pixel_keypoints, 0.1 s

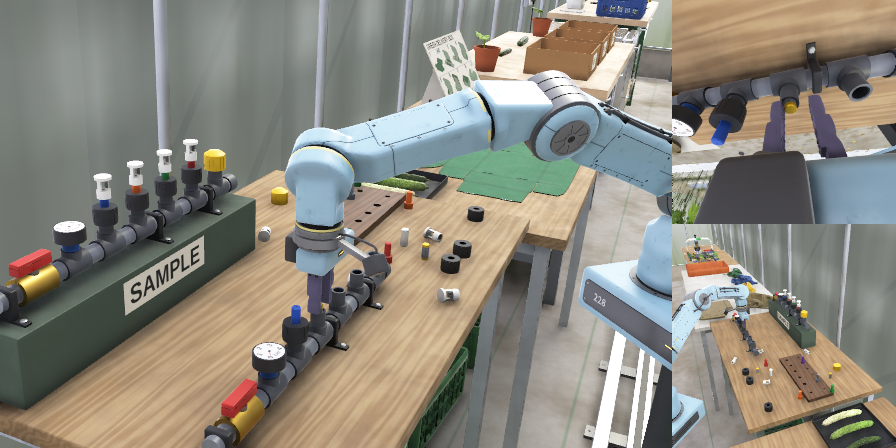R -27 107 1028, -5 93 36, 40 -31 86, 25. Base. Camera 571, 5 -93 -37

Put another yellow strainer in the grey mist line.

R483488497 B500500500
